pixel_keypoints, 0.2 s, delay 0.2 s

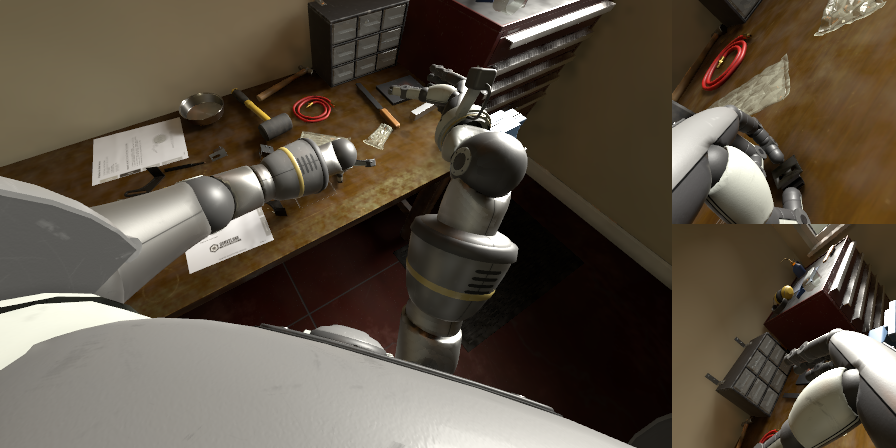R 125 -224 398, -66 -58 49, 76 -52 40, 81, tips 13 -10 103, 18 89 104, 3 90 105, -11 90 102, -24 88 86. L 6 -151 777, 0 50 87, 17 85 -49, 14, tips 14 -21 91, 14 -57 91, 5 -37 53, -8 -36 47, -18 -35 42. Camera 599, 0 -50 -87

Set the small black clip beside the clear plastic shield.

R650327501 L501382504502434501500418506t500501500i500499500m500500500r500500500l501501501
